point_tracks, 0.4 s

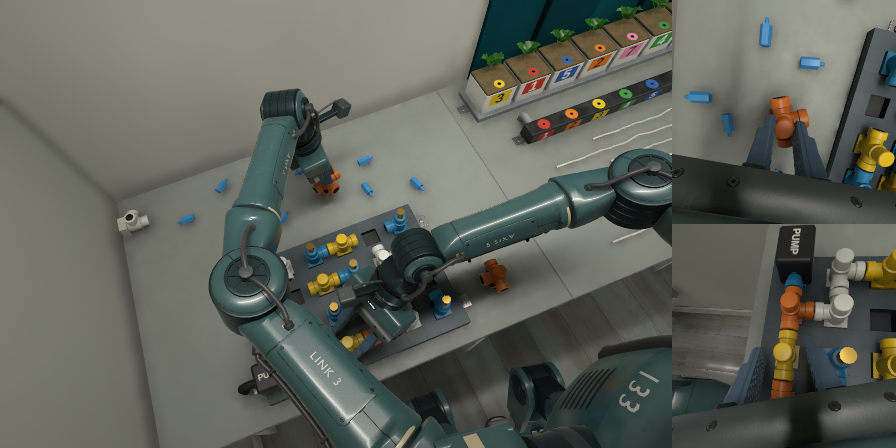R 22 191 716, -44 70 56, -62 -69 38, 43. L -23 -99 846, 26 36 90, 35 83 -43, 20. Base. Camera 798, -6 -44 -90
0: (384.3, 293.4, 0.649)
1: (360.4, 352.7, 0.704)
2: (336.4, 322.9, 0.728)
10: (303.4, 140.4, 0.738)
11: (326.7, 180.7, 0.837)
12: (319.8, 164.8, 0.854)
base: (0.000, 0.000, 0.000)

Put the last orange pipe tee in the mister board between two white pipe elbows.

0: (403.9, 279.3, 0.595)
1: (382.7, 351.0, 0.651)
2: (345.3, 297.7, 0.690)
10: (311.7, 135.7, 0.688)
11: (334.6, 179.8, 0.787)
12: (329.5, 163.4, 0.803)
